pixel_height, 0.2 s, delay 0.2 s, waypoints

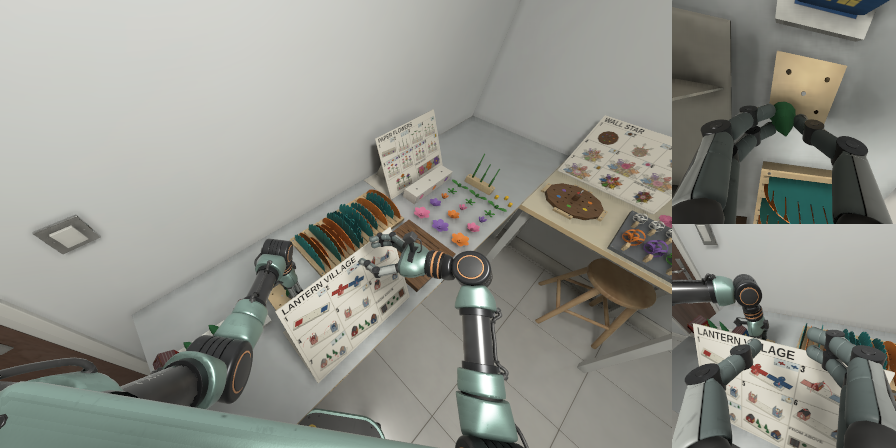R 88 553 369, -80 39 46, 50 0 87, 50, tips 0 -34 146, 12 33 146, -12 33 147. L -160 829 397, 0 100 0, -74 0 67, 18, tips 0 18 145, 12 -17 146, -12 -15 147. Base. Camera 895, 0 77 64, 100 0 0

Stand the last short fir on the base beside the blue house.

R369251342500500500499t500500499i500500500m500500500 L270286126501500500486t500492497i500504499m500506498 B500500500
